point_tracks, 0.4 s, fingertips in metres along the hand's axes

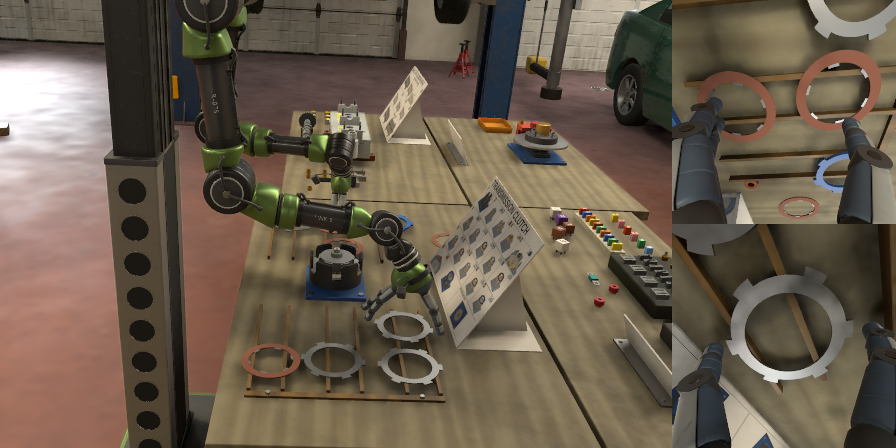R 161 225 1545, -5 92 39, -95 -16 26, 126, tips 0 -78 144, 12 87 140, -12 104 128. L 9 -17 1957, -5 92 39, 14 -38 91, 126, tips 0 76 145, 12 -74 147, -12 -74 146. Base. Camera 1650, 5 -92 -40
0: (410.7, 274.9, 1.498)
1: (437.5, 328.3, 1.526)
2: (374.7, 315.3, 1.565)
3 thumb: (0.000, -0.078, 0.144)
4 index: (0.012, 0.087, 0.140)
5 middle: (-0.012, 0.104, 0.128)
10: (340.6, 177.8, 1.910)
11: (341.5, 207.9, 2.024)
12: (334.5, 226.8, 1.890)
13 thumb: (0.000, 0.076, 0.145)
14 index: (0.012, -0.074, 0.147)
15 middle: (-0.012, -0.074, 0.146)
base: (0.000, 0.000, 0.000)

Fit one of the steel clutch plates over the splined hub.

0: (411.0, 275.5, 1.499)
1: (437.8, 328.8, 1.527)
2: (375.1, 315.9, 1.565)
3 thumb: (0.000, -0.074, 0.144)
4 index: (0.012, 0.075, 0.146)
10: (340.5, 177.7, 1.910)
11: (341.5, 207.9, 2.024)
12: (334.5, 226.8, 1.890)
13 thumb: (0.000, 0.075, 0.145)
